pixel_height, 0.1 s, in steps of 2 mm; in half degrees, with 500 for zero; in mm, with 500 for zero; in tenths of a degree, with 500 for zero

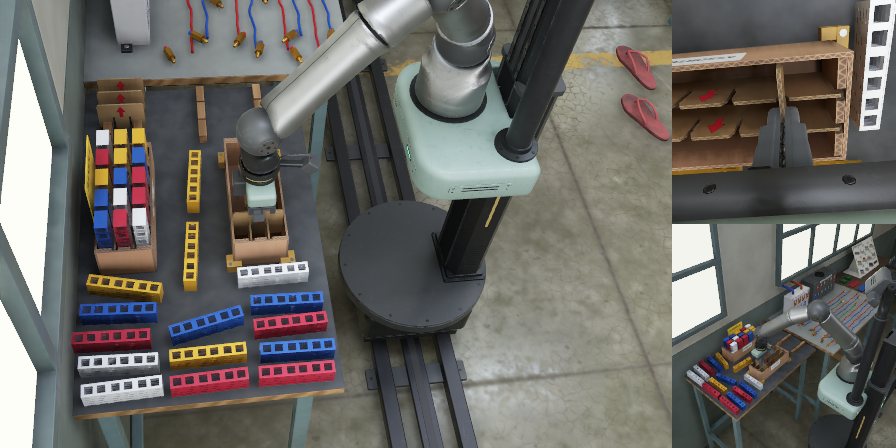R -31 1186 851, 0 100 0, 15 0 -99, 2. Base. Camera 2093, 8 81 57, 100 -9 0

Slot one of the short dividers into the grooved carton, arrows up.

R257218443500500500498 B500500500
